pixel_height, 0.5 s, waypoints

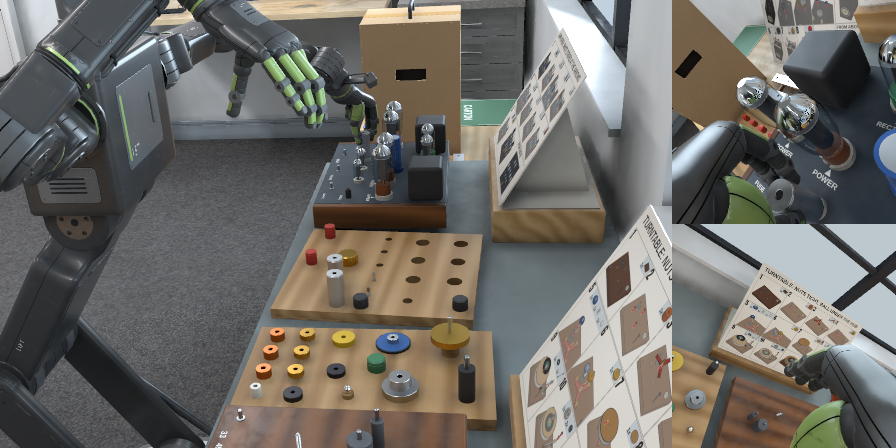R -95 282 940, 0 100 0, 92 0 -39, 96, tips 15 -12 123, 21 106 124, 4 106 125, -13 107 122, -28 104 102. L 22 615 1785, 0 100 1, -57 1 -82, 19, tips 15 -29 124, 24 -62 125, 6 -64 125, -10 -43 56, -22 -42 51. Base. Camera 735, -3 42 91, 100 7 0

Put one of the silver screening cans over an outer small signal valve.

R273110453 L362142106500500500485t505463483i496519493m499517492r500500500l500500500
